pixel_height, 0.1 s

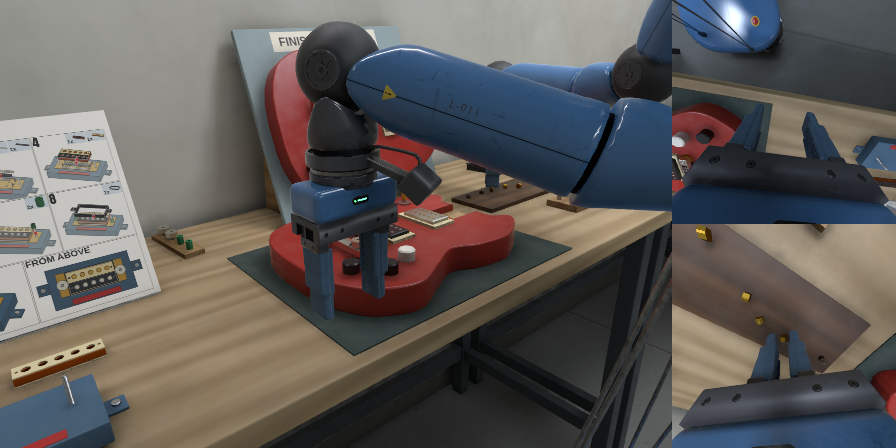R 344 303 1059, 0 100 0, -24 0 -97, 17. L 2 240 439, 0 100 0, -81 0 -58, 55. Base. Camera 340, -2 35 94, 100 5 0

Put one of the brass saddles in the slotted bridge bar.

R491183029500500500500 B500500500
